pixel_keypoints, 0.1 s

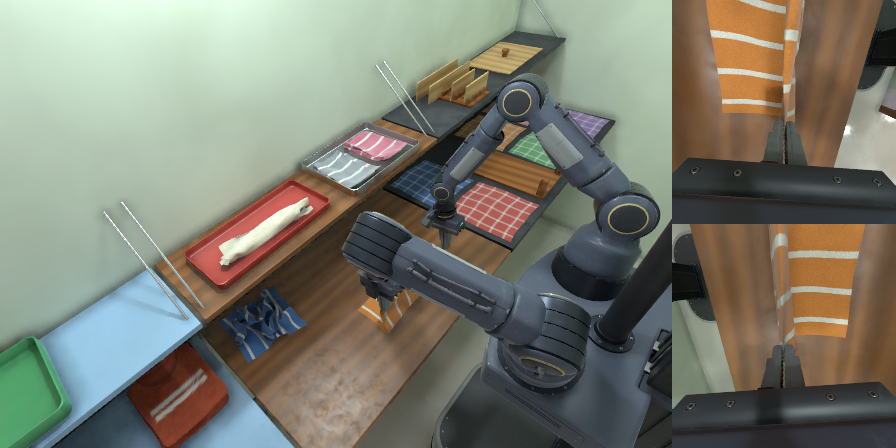R 357 64 1216, 20 78 60, -70 -32 64, 2. L 139 232 1070, 20 77 60, 70 32 -64, 2. Base. Camera 1013, -10 -72 -69

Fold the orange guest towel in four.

R601487518605532518602529513 L536577522544622520541619515 B500500500
